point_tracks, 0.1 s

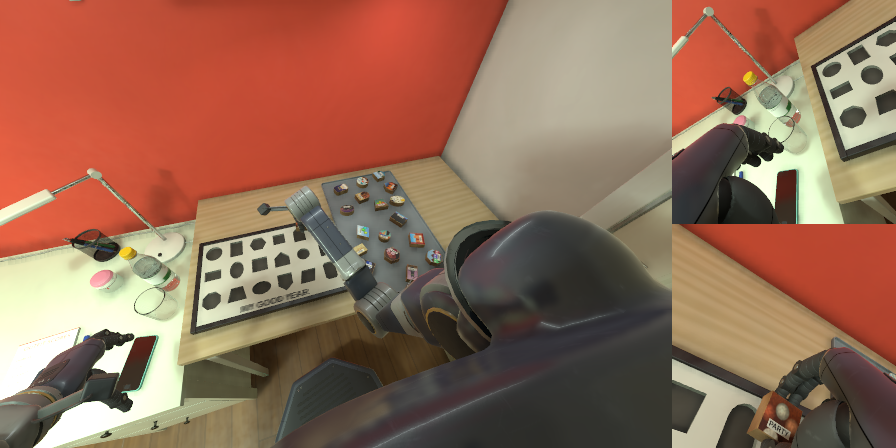R -117 -3 768, -4 63 77, -13 -77 63, 33, tips 15 22 124, 23 71 125, 5 71 125, -10 41 58, -21 41 52. L -386 265 409, 0 61 79, 51 68 -53, 96, tips 15 12 123, 21 -106 124, 4 -106 125, -13 -107 122, -28 -104 102. Base. Head -31 52. Camera 673, 0 -62 -79
0: (297.8, 196.8, 0.675)
1: (301.2, 228.3, 0.751)
2: (300.7, 216.3, 0.784)
3: (0.015, 0.022, 0.124)
4: (0.023, 0.071, 0.125)
5: (0.005, 0.071, 0.125)
6: (-0.010, 0.041, 0.058)
7: (-0.021, 0.041, 0.052)
10: (59.6, 360.0, 0.314)
11: (123.9, 403.6, 0.378)
12: (123.4, 338.2, 0.439)
13: (0.015, 0.012, 0.123)
14: (0.021, -0.106, 0.124)
15: (0.004, -0.106, 0.125)
16: (-0.013, -0.107, 0.122)
17: (-0.028, -0.104, 0.102)
base: (0.000, 0.000, 0.000)
head: (-0.534, 0.906)

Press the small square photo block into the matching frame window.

0: (279.9, 202.2, 0.667)
1: (285.2, 232.0, 0.747)
2: (284.3, 223.2, 0.771)
3: (0.019, 0.064, 0.107)
4: (0.021, 0.048, 0.118)
5: (0.005, 0.050, 0.117)
6: (-0.010, 0.042, 0.057)
